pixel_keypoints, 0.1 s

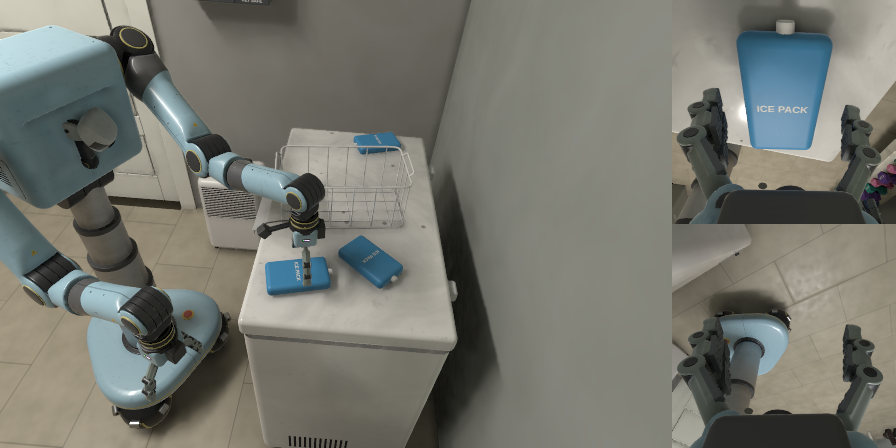R -344 316 872, -6 72 69, -46 59 -66, 104. L -80 102 1021, -6 73 68, 18 68 -71, 104. Camera 1682, 5 -73 -68

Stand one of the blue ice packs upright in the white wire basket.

R326676501 L468512505471591505465536505
